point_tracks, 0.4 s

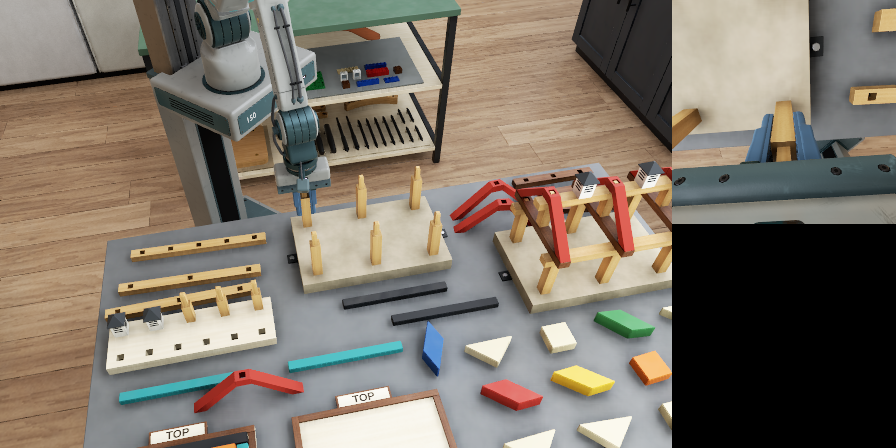R -66 -35 1253, 4 69 72, -98 16 -10, 19. Base. Camera 1816, -4 -69 -73
0: (300.3, 165.4, 1.166)
1: (313.6, 205.8, 1.255)
2: (295.9, 208.6, 1.251)
base: (0.000, 0.000, 0.000)

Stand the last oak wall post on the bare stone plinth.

0: (300.3, 165.0, 1.165)
1: (316.9, 204.6, 1.255)
2: (292.5, 208.5, 1.250)
